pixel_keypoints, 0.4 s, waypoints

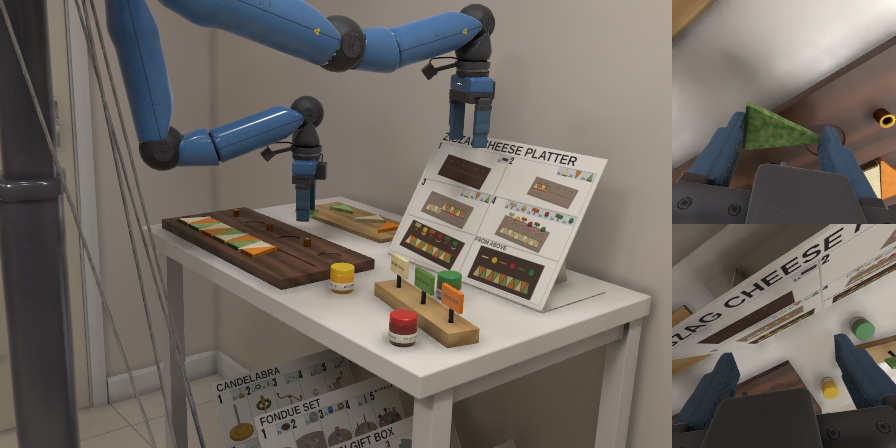R 266 -174 1608, -2 96 26, 30 26 -92, 94. L -68 -28 1808, -2 96 27, -12 27 -96, 72. Base. Camera 520, 2 -96 -26

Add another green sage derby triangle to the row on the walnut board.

R634280500617364500643377500 L447417437434506442459494433 B500500500
